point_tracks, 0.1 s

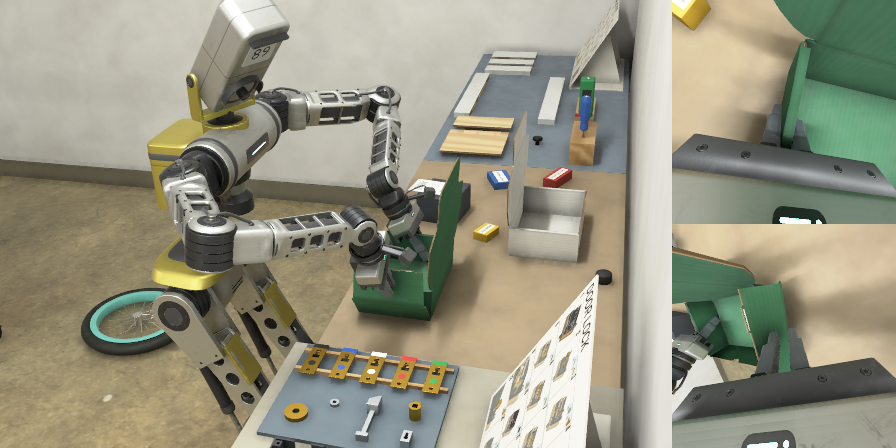R 107 129 1657, 33 60 73, -19 80 -57, 14. L 217 73 1949, 52 82 25, -31 46 -83, 9. Base. Camera 989, -6 -89 -46
0: (369.7, 252.3, 1.570)
1: (388.4, 279.1, 1.667)
2: (385.8, 293.0, 1.647)
10: (400.2, 212.4, 1.919)
11: (423.9, 256.2, 1.937)
12: (426.5, 250.3, 1.961)
base: (0.000, 0.000, 0.000)

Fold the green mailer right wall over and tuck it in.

0: (371.3, 249.1, 1.588)
1: (393.7, 269.2, 1.691)
2: (390.8, 292.3, 1.660)
10: (400.7, 216.7, 1.925)
11: (425.0, 259.4, 1.945)
12: (426.9, 255.3, 1.962)
